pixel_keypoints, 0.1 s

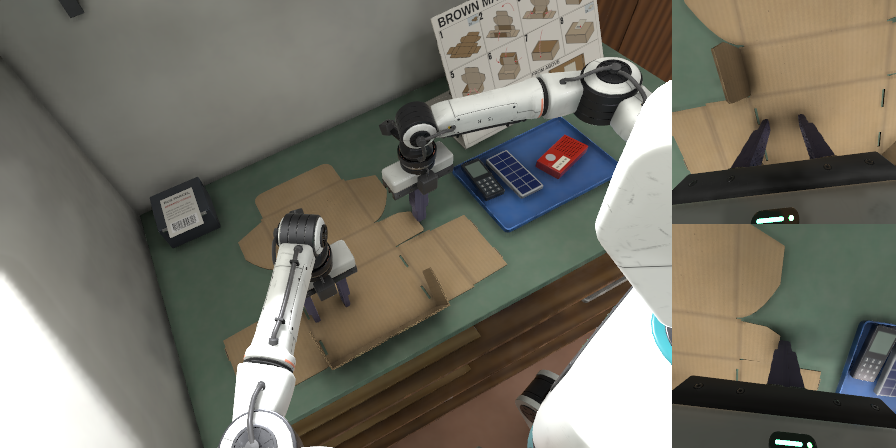R 178 -23 987, 17 55 82, 88 -45 12, 0. L -12 161 898, 15 56 81, 89 -44 14, 53. Base. Camera 833, -15 -56 -81

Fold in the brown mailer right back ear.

R576424485573483486581477486 L483587522512615519476642519 B500500500
